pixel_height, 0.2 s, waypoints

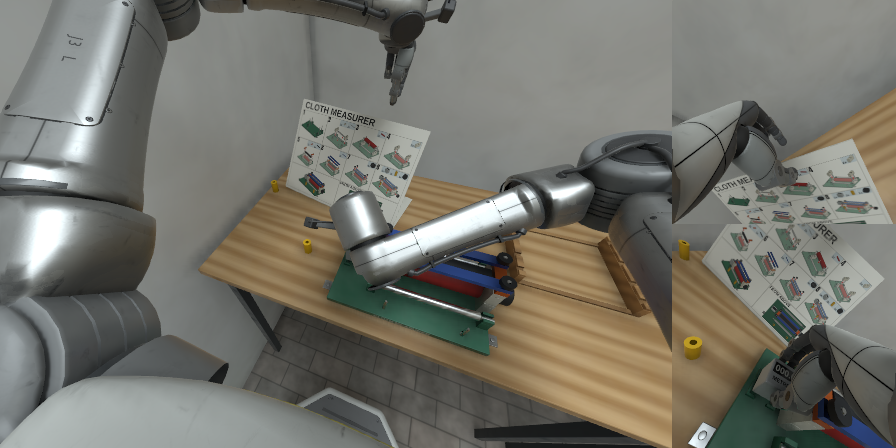R 57 463 356, 0 100 0, 34 0 94, 38, tips 14 22 134, 27 76 136, 8 77 135, -11 47 60. L 149 203 621, 0 100 0, -35 0 -94, 24, tips 14 -23 134, 16 -79 136, 7 -47 80, -11 -43 71. Base. Camera 543, 0 73 68, 100 0 0

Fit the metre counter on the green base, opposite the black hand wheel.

R358245078500500500485t503537488i497481495m498482494r500500500 L396093341500500500499t500500500i500500499m500500500r500500500
